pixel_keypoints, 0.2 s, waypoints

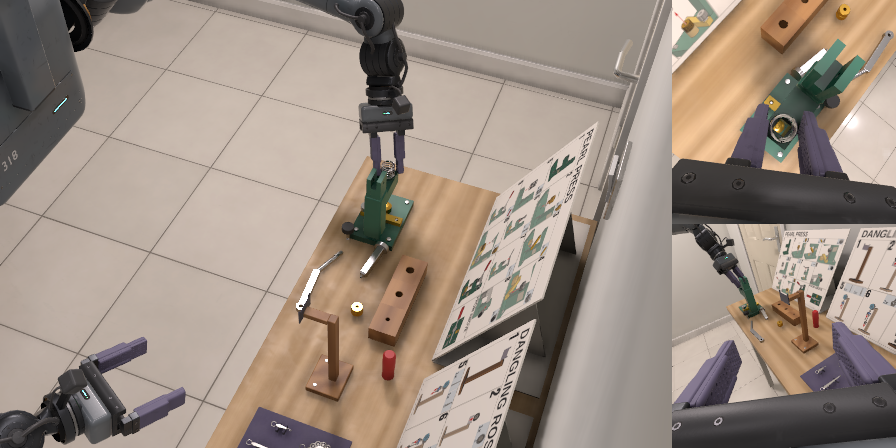R -251 208 1225, 77 -32 55, 62 59 -52, 94. L 99 -108 1660, 7 95 29, -99 9 -8, 32. Base. Camera 2114, 0 -66 -75

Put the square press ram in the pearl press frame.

R242775500 L545294491 B500500500
